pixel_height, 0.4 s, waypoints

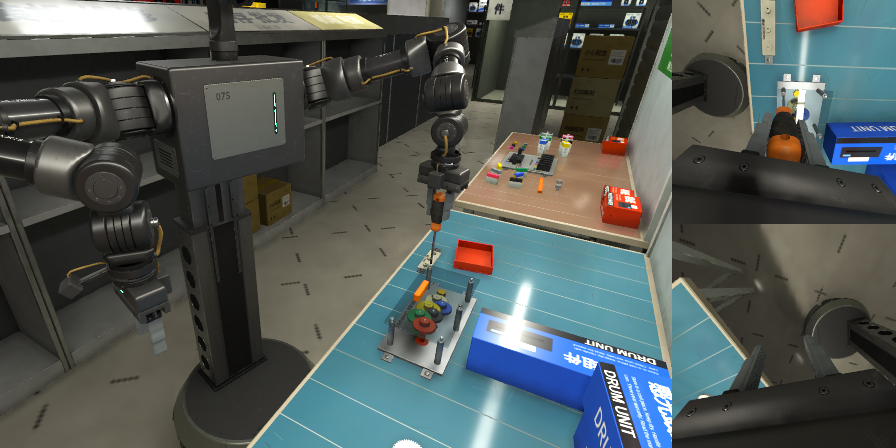R -304 480 522, 0 100 0, -70 0 71, 55. L 261 422 911, 1 100 1, 75 0 -67, 33. Base. Camera 661, 1 45 89, 100 -2 0

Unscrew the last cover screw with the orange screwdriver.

R150336181 L436215227500490500468 B500500500
